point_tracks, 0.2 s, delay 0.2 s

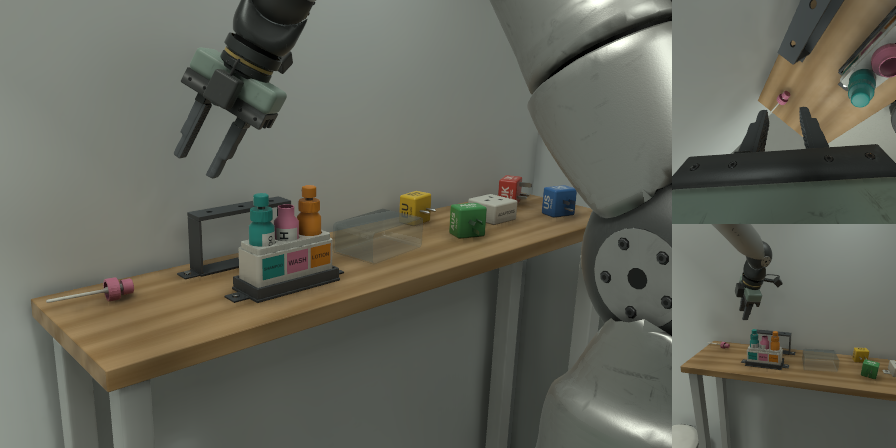R -167 -81 886, -48 83 27, 84 53 -11, 37. Camera 343, 1 -96 -28
0: (243.0, 69.7, 0.853)
1: (179.7, 144.8, 0.889)
2: (218.2, 169.0, 0.882)

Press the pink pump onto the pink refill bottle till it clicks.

0: (194.1, 122.3, 0.879)
1: (145.0, 203.3, 0.911)
2: (170.2, 221.1, 0.877)
